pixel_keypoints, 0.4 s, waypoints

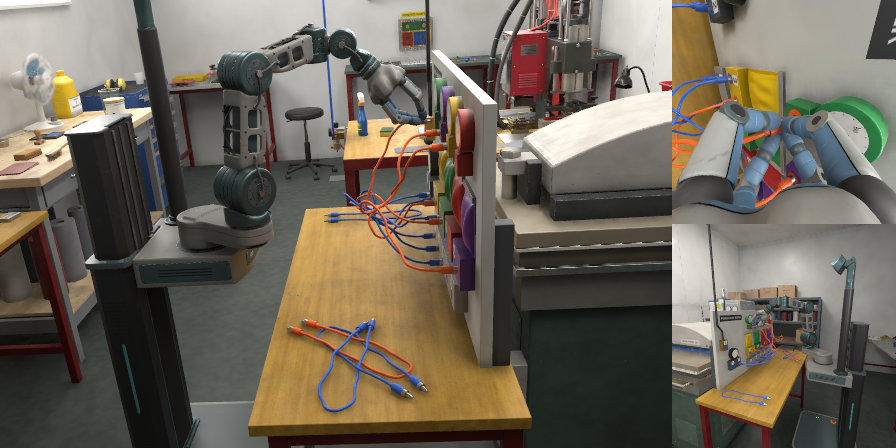R 210 -274 1557, 74 64 21, 43 -22 -87, 7, tips 0 -19 154, 8 0 156, 0 8 156, -18 0 154. Base. Camera 1522, -7 -93 -36

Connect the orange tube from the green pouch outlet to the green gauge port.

R550289500583339498587334502t500525483i457500458m500457458r538500468 B500500501
